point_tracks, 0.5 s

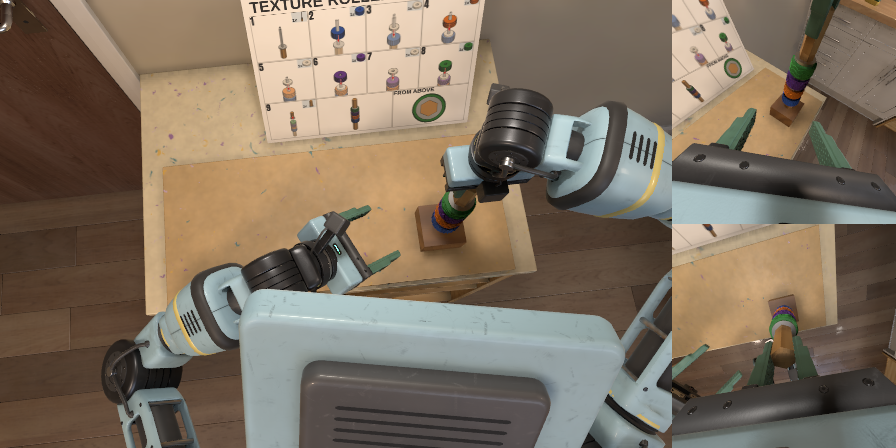R 200 -53 785, 1 24 97, 99 -11 2, 25. L 64 17 832, 70 -29 65, 52 83 -20, 75. Base. Camera 1030, 0 -24 -97
0: (491.8, 158.2, 0.669)
1: (454.2, 188.9, 0.785)
2: (484.2, 185.5, 0.786)
10: (321.3, 258.7, 0.754)
11: (392.1, 258.8, 0.823)
12: (359.8, 208.8, 0.842)
base: (0.000, 0.000, 0.000)

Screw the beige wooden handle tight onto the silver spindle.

0: (491.5, 158.0, 0.669)
1: (462.9, 185.7, 0.786)
2: (476.2, 188.6, 0.785)
10: (321.3, 258.5, 0.754)
11: (392.1, 258.7, 0.823)
12: (359.8, 208.6, 0.842)
